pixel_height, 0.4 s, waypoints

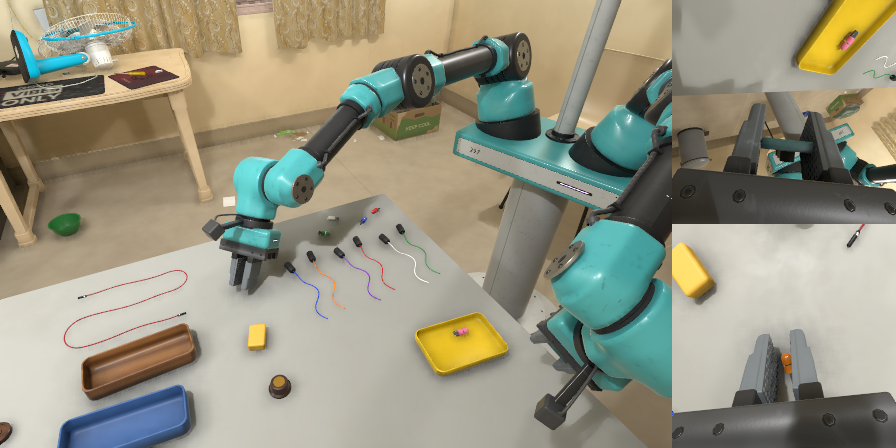R -180 546 550, -21 82 -53, -93 0 37, 15. L 295 475 347, -2 82 57, -59 -47 66, 33. Camera 573, -1 60 80, 100 1 0

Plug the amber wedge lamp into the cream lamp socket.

R243283017500500500500 L556345097500500500467
